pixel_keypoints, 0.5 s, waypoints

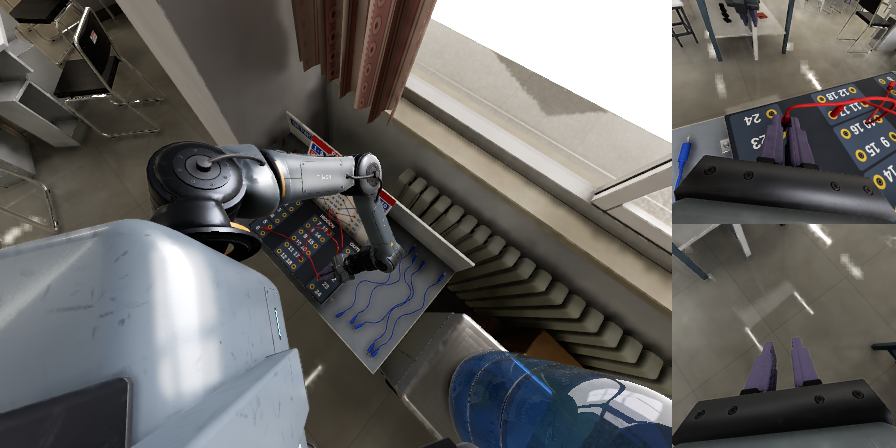R -430 471 810, -51 40 77, -29 -91 28, 24. L -53 198 841, -80 41 44, -26 -90 35, 10. Base. Head 74 69. Camera 1746, 0 -36 -93

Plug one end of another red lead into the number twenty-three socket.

R385695499 L511562507484574504486581509 B500500500
